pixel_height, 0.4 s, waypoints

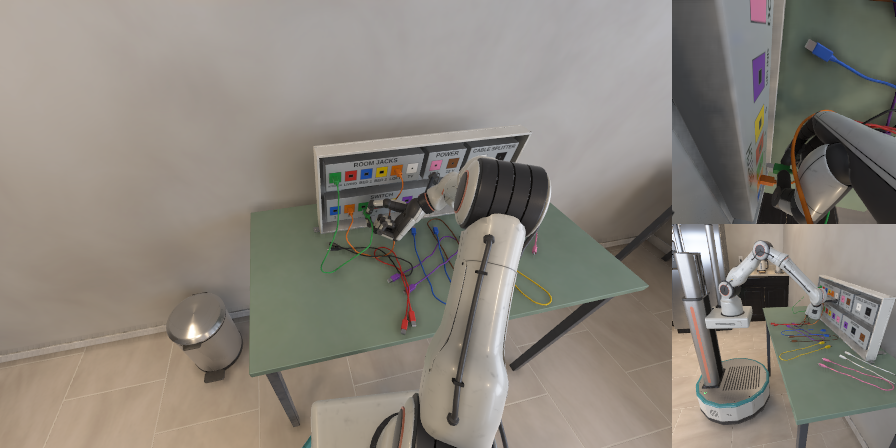R 96 632 690, -97 7 25, 3 99 -16, 0, tips 23 52 154, 26 80 157, 9 64 89, -15 61 79, -31 60 72. Base. Camera 731, 0 70 72, 100 0 0

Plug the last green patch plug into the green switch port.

R363211100501500500501t505526486i506475483m500499500r500500500l501500500 B500500500
